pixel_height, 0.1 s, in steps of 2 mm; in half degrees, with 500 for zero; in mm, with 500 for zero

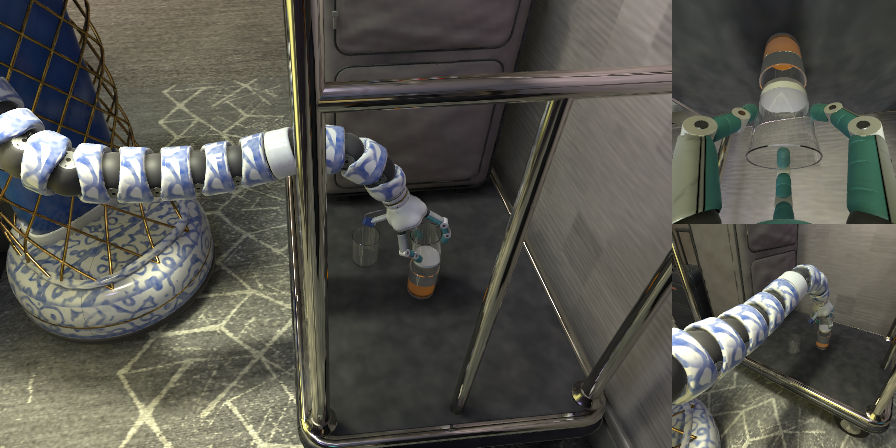R 208 899 849, 51 86 -4, 53 -27 81, 66, tips 0 -41 146, 35 20 146, -36 20 146. Camera 1307, 0 70 71, 100 0 0

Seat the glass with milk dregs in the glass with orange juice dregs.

R425247198500500500485t500518495i480489493m519487494
